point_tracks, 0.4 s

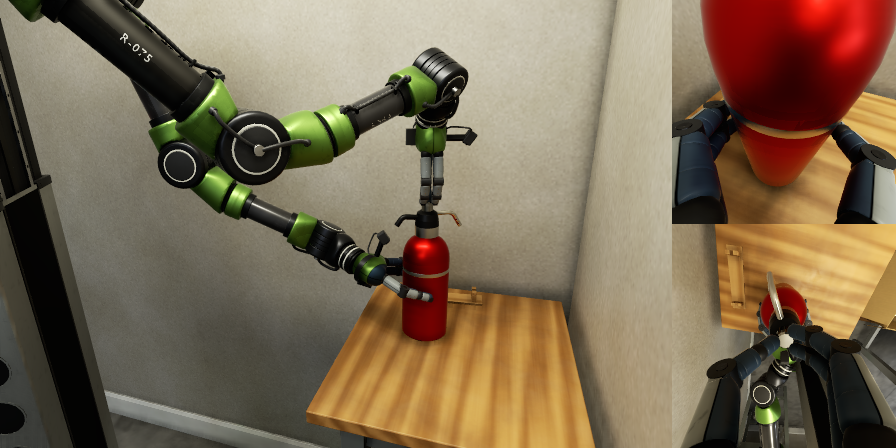R 183 -56 884, 3 95 31, -6 31 -95, 9, tips 0 -13 145, 12 13 147, -12 13 147. L 184 129 947, 95 31 4, -6 33 -94, 88, tips 0 52 145, 12 -53 147, -12 -53 147. Base. Camera 1333, -4 -94 -33
0: (429.4, 133.5, 0.846)
1: (426.5, 192.9, 0.897)
2: (428.4, 196.5, 0.870)
3: (0.000, -0.013, 0.145)
4: (0.012, 0.013, 0.147)
5: (-0.012, 0.013, 0.147)
10: (367.9, 266.7, 0.941)
11: (424.6, 296.1, 0.896)
12: (418.5, 272.8, 0.998)
13: (0.000, 0.052, 0.145)
14: (0.012, -0.053, 0.147)
15: (-0.012, -0.053, 0.147)
base: (0.000, 0.000, 0.000)

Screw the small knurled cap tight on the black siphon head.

0: (429.9, 131.8, 0.844)
1: (432.4, 191.5, 0.892)
2: (423.6, 194.5, 0.874)
5: (-0.012, 0.011, 0.147)
10: (367.9, 266.5, 0.941)
11: (424.1, 294.1, 0.903)
12: (418.8, 274.1, 0.991)
13: (0.000, 0.029, 0.144)
14: (0.012, -0.034, 0.146)
15: (-0.012, -0.033, 0.146)
